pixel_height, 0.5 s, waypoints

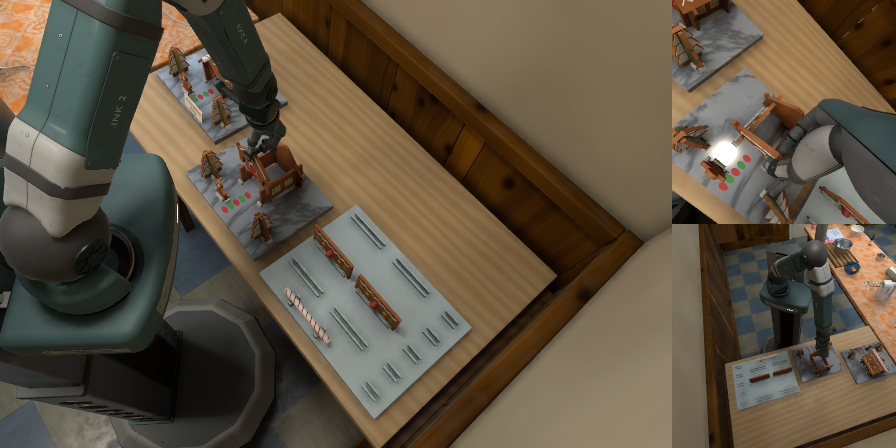R -110 832 584, -39 87 -30, 64 49 59, 0, tips 19 36 124, 19 50 107, 6 44 68. Base. Camera 998, 7 89 45, 100 -8 0

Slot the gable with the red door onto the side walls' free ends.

R256164131500500500501t501504499i500499499m500500501 B500500500
